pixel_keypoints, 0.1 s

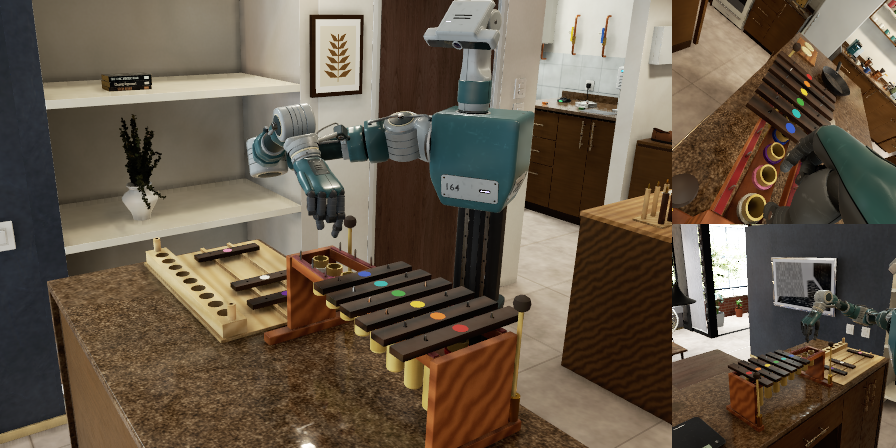R -17 6 1287, -1 95 31, 54 26 -80, 23, tips 15 20 124, 15 73 125, 7 43 73, -10 41 62, -22 40 57. Base. Camera 663, 1 -95 -32

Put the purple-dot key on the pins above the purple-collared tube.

R475406542469487542481495540t500500500i501500500m500500500r500500502l500500501 B500500500
